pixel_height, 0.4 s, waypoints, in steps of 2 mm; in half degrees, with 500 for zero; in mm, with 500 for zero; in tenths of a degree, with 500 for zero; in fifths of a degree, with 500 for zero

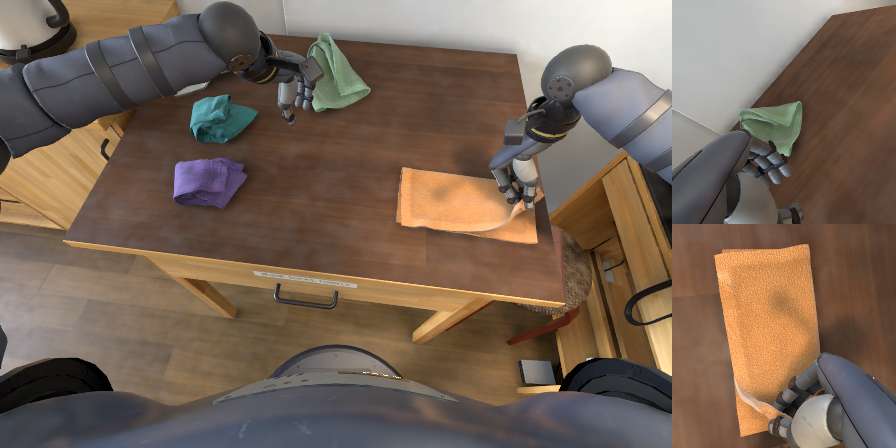R 329 496 308, 41 72 -55, -43 69 58, 2, tips 14 35 126, 20 51 125, 5 52 126, -13 49 122, -28 50 109. L -71 440 473, 0 100 0, -42 0 -91, 30, tips 15 -24 124, 21 -70 125, 4 -69 125, -12 -70 122, -27 -72 109. Base. Head 0 62. Camera 1347, 0 88 47, 100 0 0

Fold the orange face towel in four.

R521202425500500500531t501486498i501519500m499518498r500521500l500520500 L297109454500500500501t500500500i500500500m500499500r500500500l500500500 B500500500
